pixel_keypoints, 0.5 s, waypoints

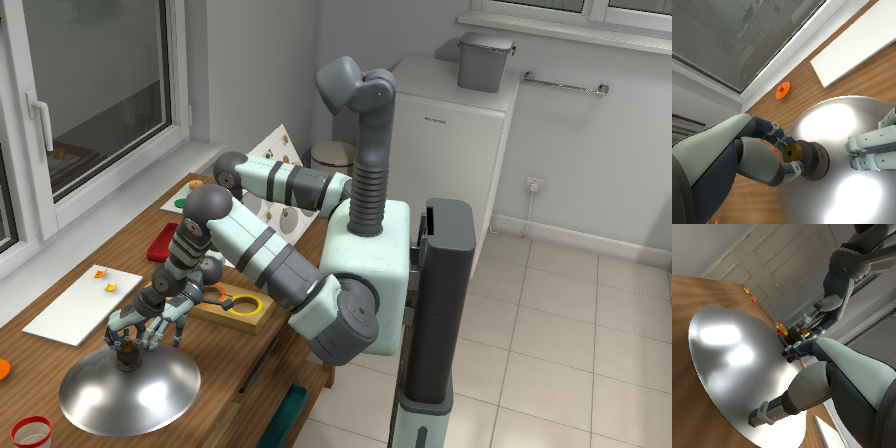R -394 274 1609, -33 94 8, -43 -8 -90, 81, tips 13 -7 104, 20 86 105, 6 86 105, -8 34 56. L -441 255 1493, -7 86 51, 99 1 13, 21, tips 13 -22 104, 21 -56 106, 5 -56 106, -8 -35 47. Base. Camera 1131, 7 -85 -51

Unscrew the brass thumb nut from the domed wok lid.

R343609501341679499316685508t500500500i500500500m499482502r500500500 L287610501301684492285672510t500504500i500496500m500496500r500501501 B500500500
